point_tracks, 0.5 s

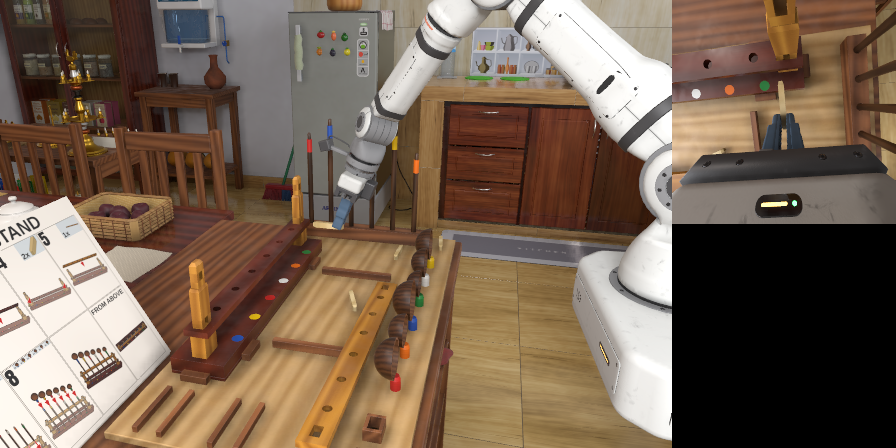R 7 -4 1221, -33 86 40, 29 -31 91, 7. Base. Camera 542, -1 -93 -36
0: (357.6, 171.3, 1.173)
1: (336.5, 223.0, 1.209)
2: (340.0, 219.2, 1.233)
base: (0.000, 0.000, 0.000)

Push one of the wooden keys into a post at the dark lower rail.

0: (351.5, 163.0, 1.179)
1: (331.8, 213.9, 1.221)
2: (334.3, 210.8, 1.239)
